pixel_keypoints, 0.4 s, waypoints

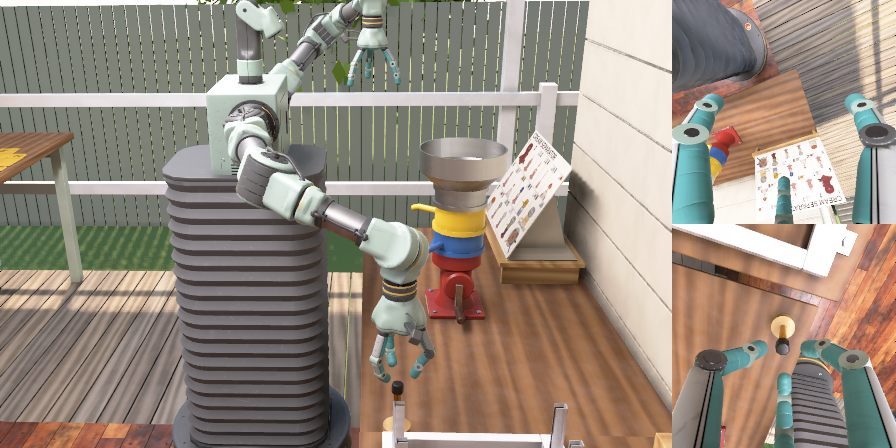R 112 262 1261, 1 93 36, -96 -9 27, 44, tips 0 -30 147, 26 15 147, -25 15 147. L 109 -436 2087, 1 93 37, -11 -36 93, 142, tips 0 82 147, 70 -40 147, -71 -41 147. Base. Camera 861, -1 -93 -36

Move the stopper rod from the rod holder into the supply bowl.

R562630502578722501542713502t500500499i500500501m500500500 L535221501531276501539290500t500500500i500500500m500500500 B500500500
